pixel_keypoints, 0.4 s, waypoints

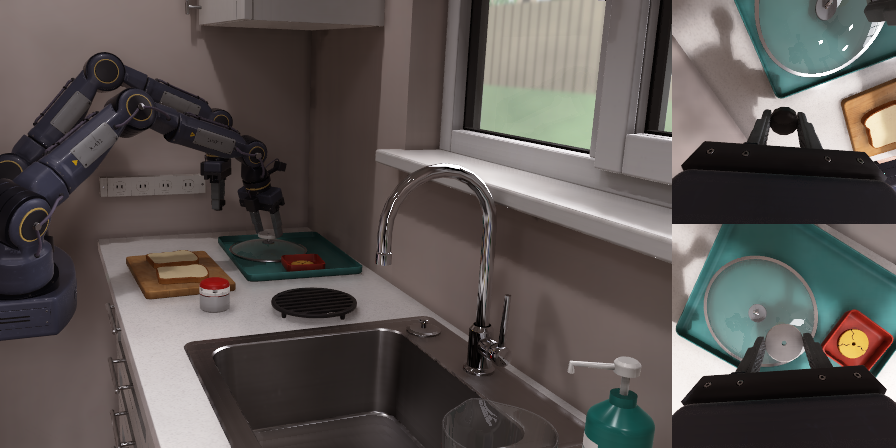R -173 16 1899, 16 87 47, 81 15 -56, 55. L -323 -56 2020, -3 98 22, -11 21 -97, 36. Base. Camera 521, 3 -97 -22

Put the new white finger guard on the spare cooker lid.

R423438532422496529442500535 L382403499379470502384465497 B500500500
